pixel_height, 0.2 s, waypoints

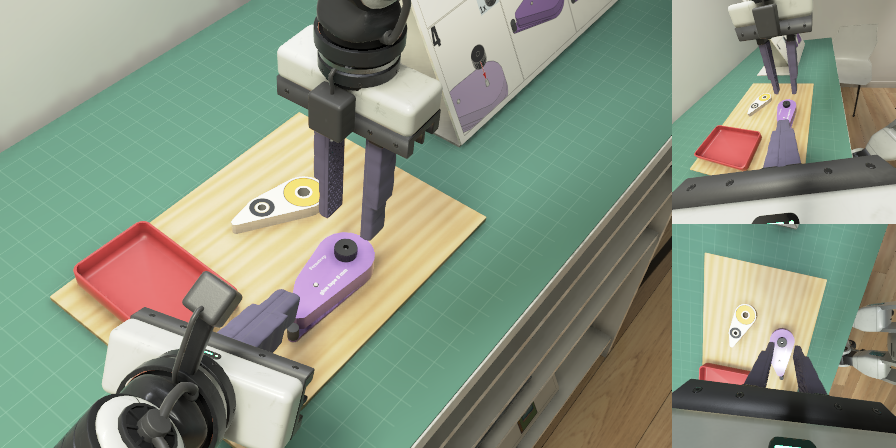R 29 565 539, 1 100 0, 80 0 -60, 35. L -30 561 424, 30 51 80, 93 2 -37, 0. Base. Camera 652, 2 73 68, 100 -3 0

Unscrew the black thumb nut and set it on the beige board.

R347212084499505501500 L280304090502495497501 B500500500
